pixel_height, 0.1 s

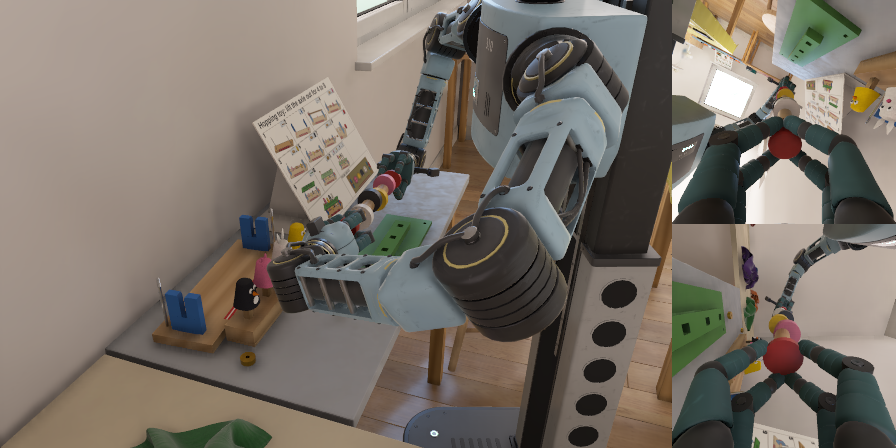R 101 490 1123, -32 -16 -93, 11 -98 14, 28, tips 19 -23 130, 19 21 130, -19 5 130, -19 -4 131. L 7 442 815, 31 16 94, -88 43 22, 0, tips 20 7 127, 19 -8 128, -19 -9 128, -19 11 129. Base. Camera 631, -1 47 88, 100 3 0

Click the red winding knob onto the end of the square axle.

R388177141499500500485t499533483i510452461m500457456r500544453 L347228189500500500501t498493497i500515492m500516492r500482491 B500500500
